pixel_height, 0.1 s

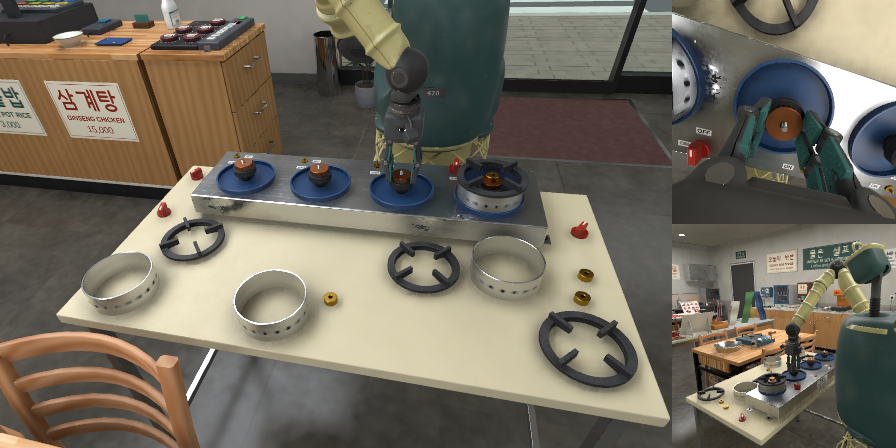R 122 534 857, 0 100 1, -97 0 23, 44. Base. Camera 665, -4 62 78, 100 6 0

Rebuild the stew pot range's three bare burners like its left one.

R401169131500500500512 B500500500
